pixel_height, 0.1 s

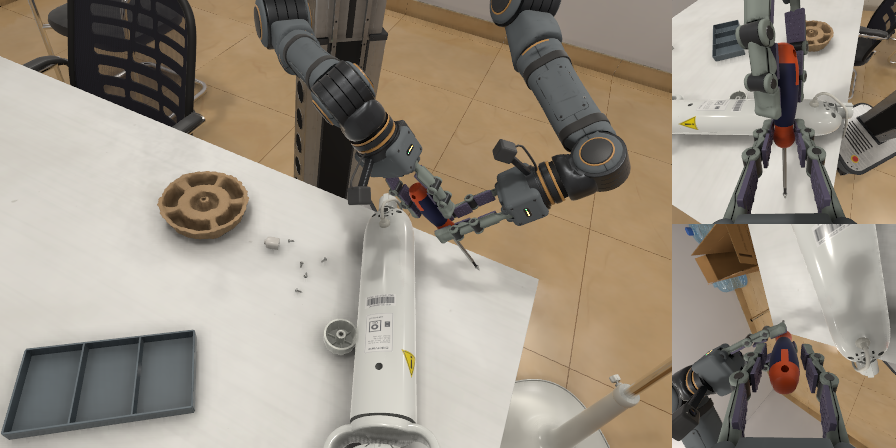R 187 490 490, 66 75 -9, -61 60 51, 46. L 224 525 484, -75 66 3, 8 5 100, 27. Camera 683, 6 74 67, 100 -9 0

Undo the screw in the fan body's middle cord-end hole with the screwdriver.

R414186227 L446223159500500500473
